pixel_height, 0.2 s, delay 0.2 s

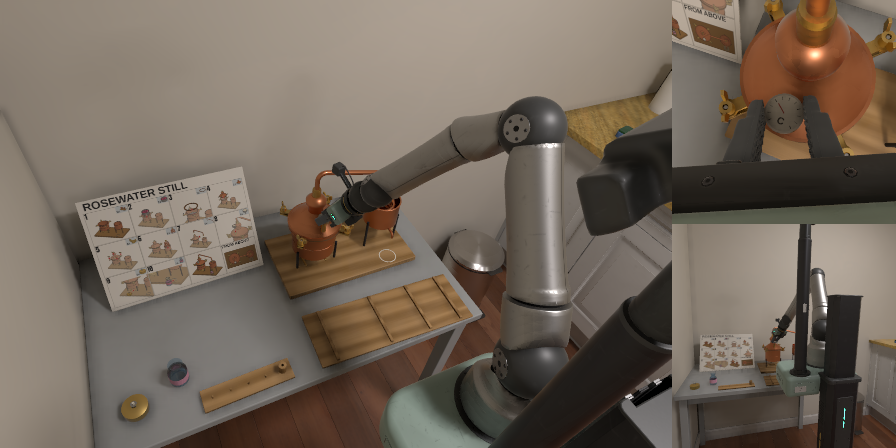R 40 799 830, -48 79 39, 63 0 77, 31. Base. Camera 1038, 6 70 71, 100 -9 0

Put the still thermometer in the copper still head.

R324218232500500500469 B500500500
